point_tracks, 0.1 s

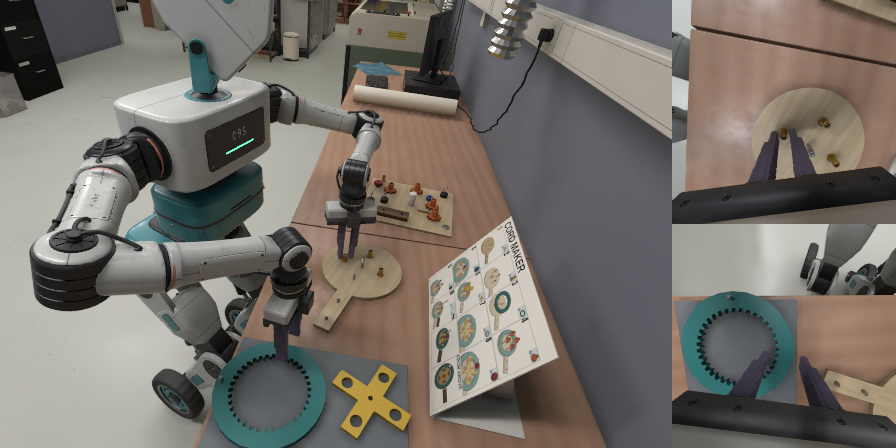R -101 251 793, -8 80 59, 30 -54 78, 56. L 27 83 1062, -8 80 59, 98 -4 18, 20. Base. Camera 730, 8 -81 -59
0: (288.0, 303.0, 0.722)
1: (280.0, 356.2, 0.763)
2: (294.4, 327.7, 0.823)
10: (348.8, 217.9, 0.991)
11: (351.5, 252.0, 1.066)
12: (337.6, 252.7, 1.058)
base: (0.000, 0.000, 0.000)

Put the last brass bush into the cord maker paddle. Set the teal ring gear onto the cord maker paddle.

10: (350.2, 209.6, 0.982)
11: (354.1, 244.4, 1.057)
12: (337.6, 245.3, 1.049)
